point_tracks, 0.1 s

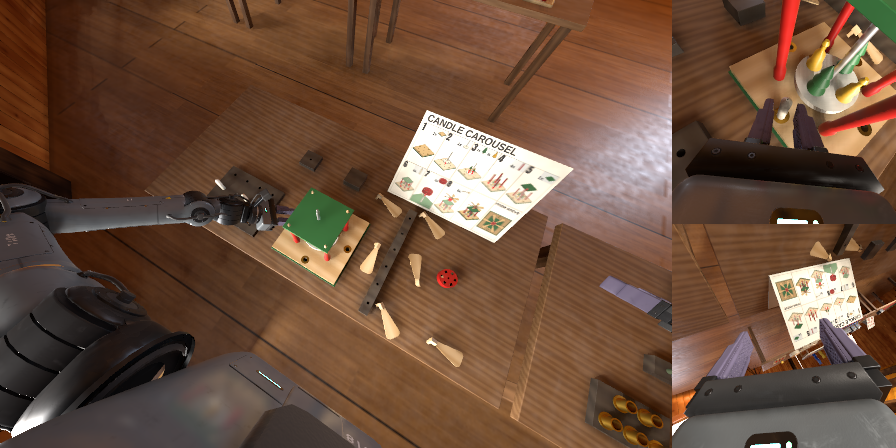R 590 136 453, -12 -39 91, -91 -31 -26, 94. L -151 -25 774, 74 6 67, 24 90 -35, 30. Base. Head 30 69. Camera 772, 0 -36 -93
0: (729.6, 342.6, 0.343)
1: (642.8, 296.8, 0.467)
2: (610.2, 283.4, 0.438)
10: (257.6, 212.5, 0.694)
11: (292.7, 222.3, 0.765)
12: (290.2, 209.4, 0.782)
base: (0.000, 0.000, 0.000)
head: (0.524, 1.200)

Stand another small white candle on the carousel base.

0: (729.2, 342.5, 0.343)
1: (642.6, 296.7, 0.467)
2: (609.9, 283.3, 0.438)
10: (247.5, 211.5, 0.674)
11: (284.5, 221.6, 0.745)
12: (282.1, 208.4, 0.763)
